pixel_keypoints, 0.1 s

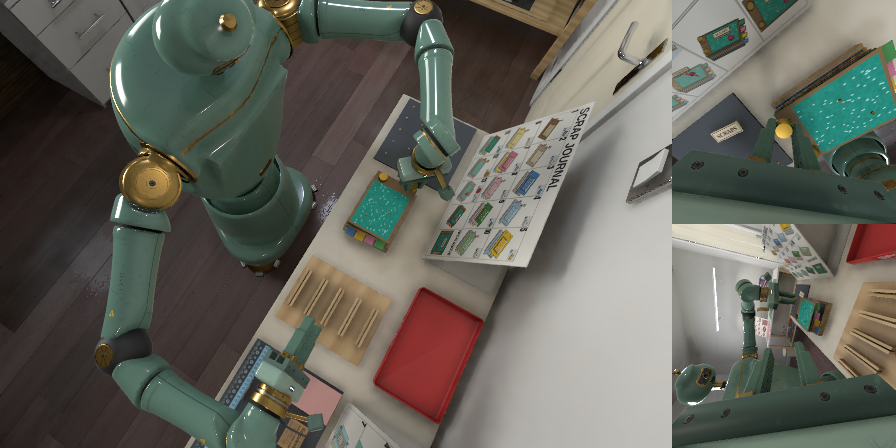R -46 194 671, 46 -75 47, 25 61 75, 30. L 194 -98 898, -1 30 96, -98 20 -7, 23. Base. Camera 920, 0 -31 -95

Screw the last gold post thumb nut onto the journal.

R440746500 L585413497568449497580443498 B500500500
